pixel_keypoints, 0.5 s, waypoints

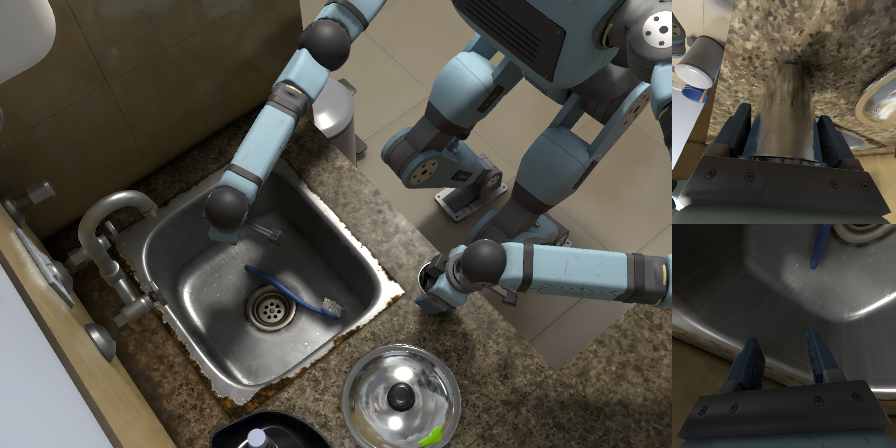R -211 -3 1470, -10 13 99, -23 96 -15, 51. L 181 113 1334, -32 28 90, -48 77 -41, 71. Camera 2151, -5 -49 -87

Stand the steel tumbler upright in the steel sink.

R391483500 L626558481584610483602554481
